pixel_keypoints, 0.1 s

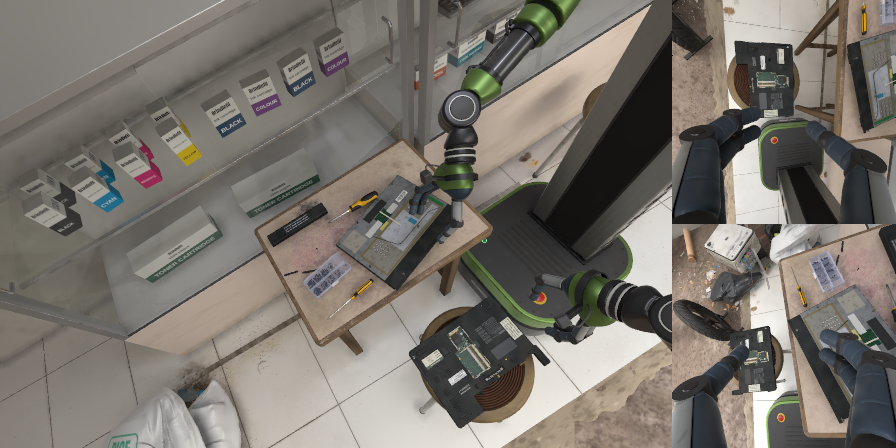R 208 -4 813, -29 76 58, -41 -64 64, 78, tips 0 -48 146, 12 47 147, -12 47 147. L 400 167 701, -14 41 90, -43 -85 31, 49, tips 0 33 145, 12 -33 146, -12 -33 146. Camera 1608, -18 -46 -87

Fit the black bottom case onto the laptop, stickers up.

R629471427612564438590508451t500499500i500501500m500501500 L742641453689639459708674467t500484496i500512498m500512498
